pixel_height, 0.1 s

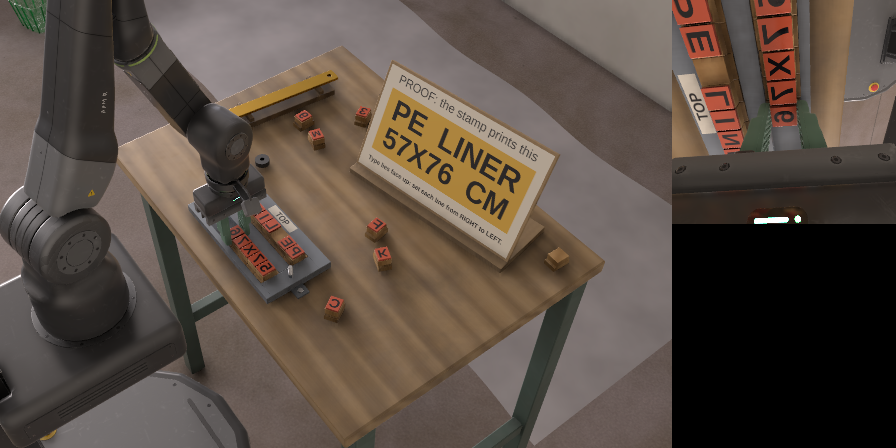R -177 1083 929, 0 100 -1, -81 -1 -59, 26. Base. Camera 1114, 0 75 66, 100 0 0

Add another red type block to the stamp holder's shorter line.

R234232031500500500518 B500500500
